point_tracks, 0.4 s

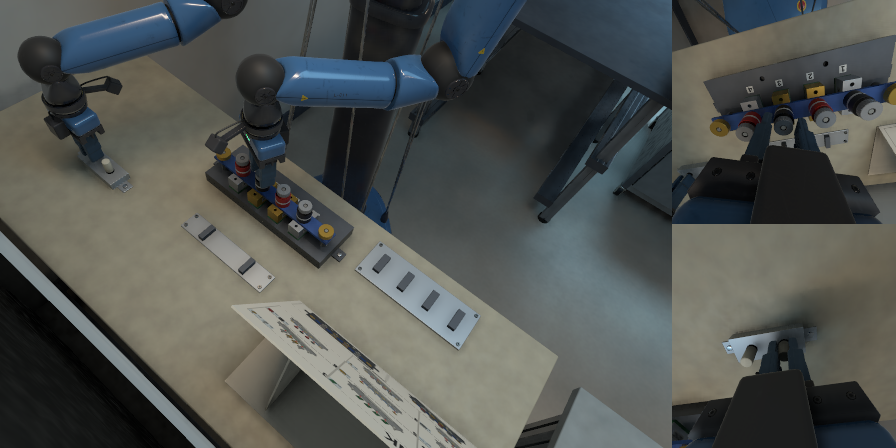R -507 -151 909, -13 53 84, -78 -58 24, 15. L -143 -100 851, -13 53 84, 47 78 -42, 34. Base. Camera 1588, 13 -53 -84
0: (68.6, 106.7, 0.808)
1: (96.1, 154.8, 0.904)
2: (85.2, 145.6, 0.913)
10: (260.8, 127.6, 0.750)
11: (267.2, 181.9, 0.839)
12: (256.2, 161.5, 0.862)
base: (0.000, 0.000, 0.000)

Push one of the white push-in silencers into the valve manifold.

0: (65.6, 101.6, 0.797)
1: (92.5, 149.8, 0.894)
2: (83.9, 142.5, 0.901)
10: (260.7, 123.1, 0.741)
11: (267.2, 178.5, 0.830)
12: (256.0, 158.0, 0.853)
